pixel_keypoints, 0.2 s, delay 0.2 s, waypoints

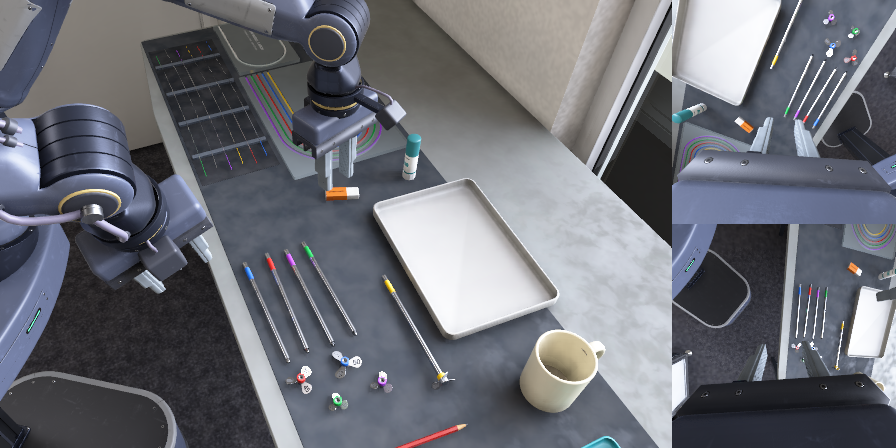R -173 46 638, 7 41 91, 81 -55 18, 50. L 0 -70 818, 0 68 73, -72 51 -47, 30. Camera 777, 1 -66 -75

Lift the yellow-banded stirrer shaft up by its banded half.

R306476515323542530380510509 L541368511521478513550459505
